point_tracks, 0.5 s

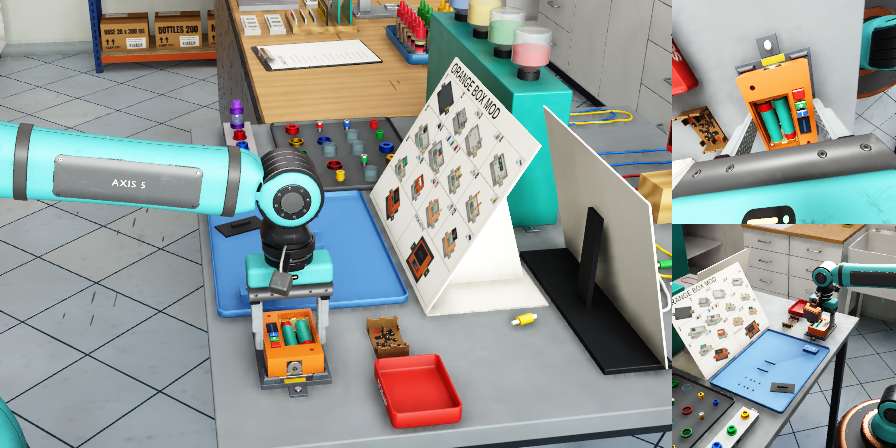R -63 153 1293, -1 89 45, -99 7 -15, 74. Camera 756, 1 -89 -45
0: (287.9, 258.3, 1.238)
1: (323.1, 332.4, 1.299)
2: (254.9, 338.1, 1.286)

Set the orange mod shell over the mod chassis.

0: (288.3, 259.3, 1.239)
1: (326.9, 332.9, 1.301)
2: (251.5, 339.1, 1.286)
